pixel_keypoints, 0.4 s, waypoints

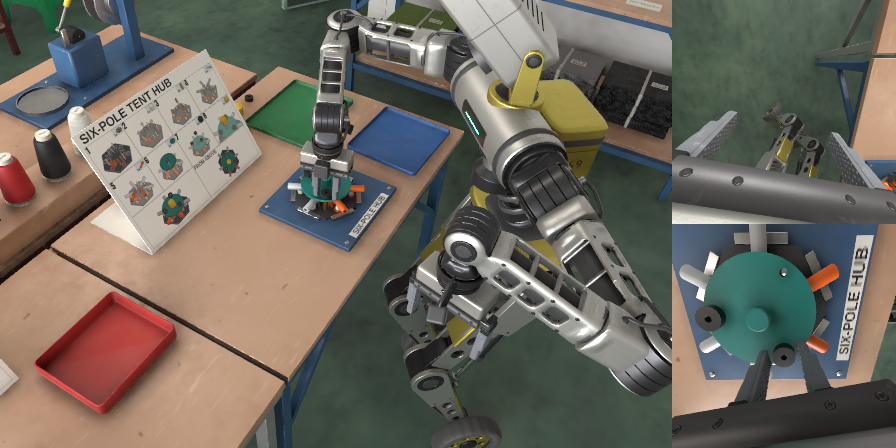R -23 -75 1369, -3 70 71, 95 23 -18, 34. L 168 160 913, -4 70 71, -73 -50 46, 110. Base. Camera 997, 4 -70 -71

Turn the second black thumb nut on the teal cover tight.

R490390501486447501491455500 L621579500 B500500500
